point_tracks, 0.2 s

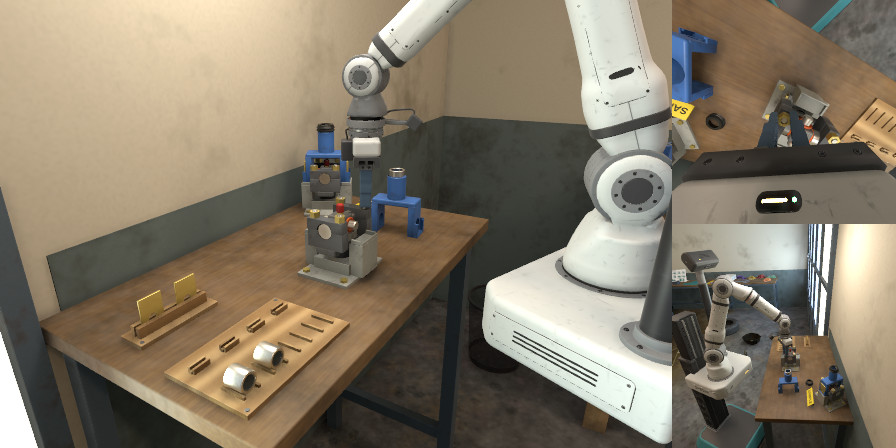R 56 -48 886, 2 93 36, -3 36 -93, 16. Base. Camera 407, -2 -93 -36
0: (364.9, 134.6, 0.843)
1: (364.2, 194.9, 0.903)
2: (364.8, 200.7, 0.869)
base: (0.000, 0.000, 0.000)

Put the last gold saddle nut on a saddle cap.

0: (364.8, 135.3, 0.844)
1: (364.0, 194.4, 0.910)
2: (364.8, 202.6, 0.863)
